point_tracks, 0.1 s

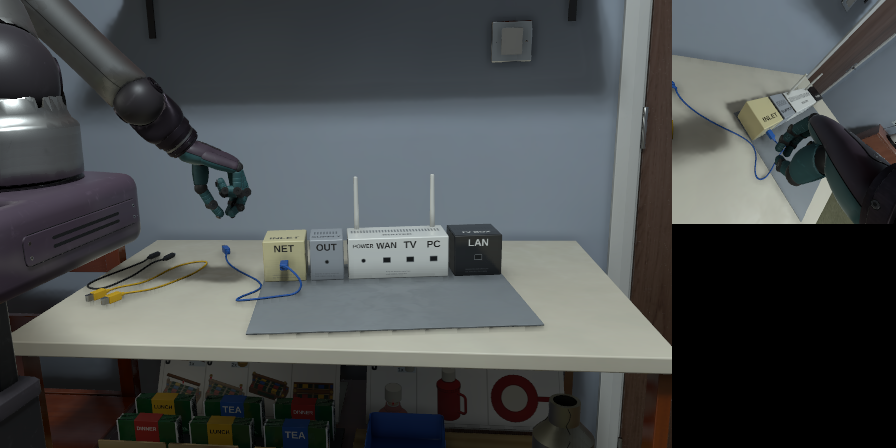R -197 -22 1118, 9 96 27, 87 -21 44, 4, tips 16 40 121, 23 59 125, 6 59 124, -10 40 65, -21 39 59. Base. Camera 386, -3 -97 -23
0: (212.3, 142.0, 1.085)
1: (215.9, 211.5, 1.113)
2: (228.9, 208.7, 1.123)
3: (0.016, 0.040, 0.121)
4: (0.023, 0.059, 0.125)
5: (0.006, 0.059, 0.124)
6: (-0.010, 0.040, 0.065)
7: (-0.021, 0.039, 0.059)
base: (0.000, 0.000, 0.000)

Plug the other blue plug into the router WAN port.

0: (206.3, 150.6, 1.156)
1: (211.6, 215.8, 1.187)
2: (229.9, 210.5, 1.200)
3: (0.015, 0.031, 0.124)
4: (0.024, 0.062, 0.125)
5: (0.006, 0.062, 0.125)
6: (-0.010, 0.041, 0.066)
